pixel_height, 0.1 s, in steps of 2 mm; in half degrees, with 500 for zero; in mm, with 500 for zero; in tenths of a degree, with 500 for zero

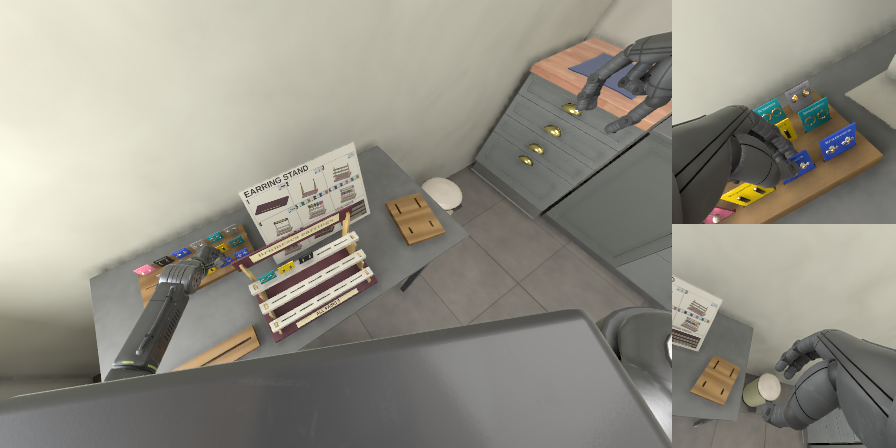R 352 205 293, 0 100 0, -15 0 99, 36, tips 13 15 104, 20 63 105, 5 63 105, -9 34 56, -18 32 50. L -362 734 304, 26 95 15, 52 0 -86, 0, tips 13 -34 104, 19 -45 105, 5 -44 106, -8 -34 54, -18 -33 49. Base. Camera 1575, 0 86 51, 100 0 0

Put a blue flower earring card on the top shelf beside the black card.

R601112685500500500501t500499500i500501500m500500500r500500500l500500499 L219257430t501492497i500502499m500505498r500500498l501500499 B500500500
